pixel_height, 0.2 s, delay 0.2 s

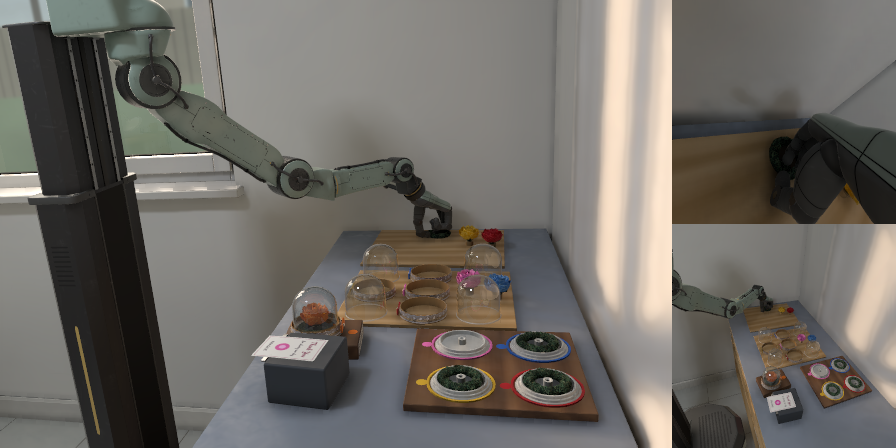R 252 543 1717, 0 100 0, 89 0 45, 3, tips 22 39 129, 24 70 131, 8 52 89, -13 48 79. Base. Camera 550, -2 27 96, 100 8 0

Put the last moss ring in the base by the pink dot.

R431229033500500500497t501505499i501496499m500500493r500500495 B500500500
